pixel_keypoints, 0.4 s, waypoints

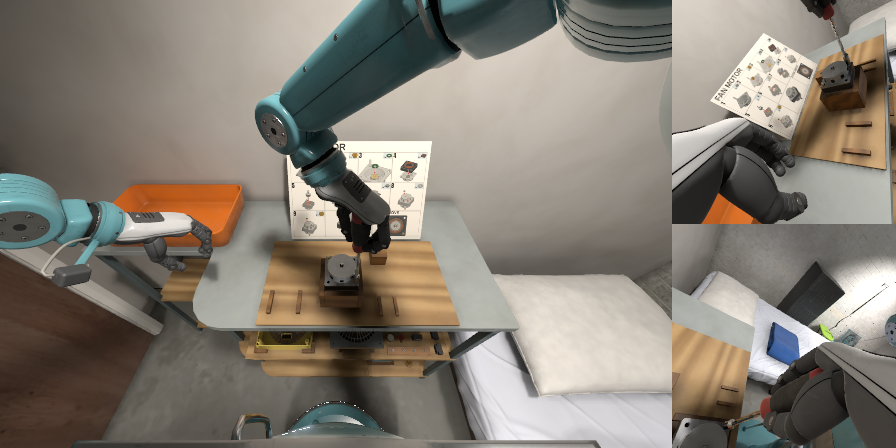R 43 28 399, -1 68 73, 88 35 -31, 18, tips 15 29 124, 23 61 125, 6 62 124. L -287 67 447, 1 69 73, -64 56 -52, 31, tips 15 -24 124, 24 -70 125, 6 -70 125. Base. Head 0 47. Camera 575, 0 -68 -73

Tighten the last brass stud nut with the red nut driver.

R533435508519519486531520513t502514496i499494498m500494498 L321485500346559504368538497t499500500i500500500m500500500 B500500500 E501500
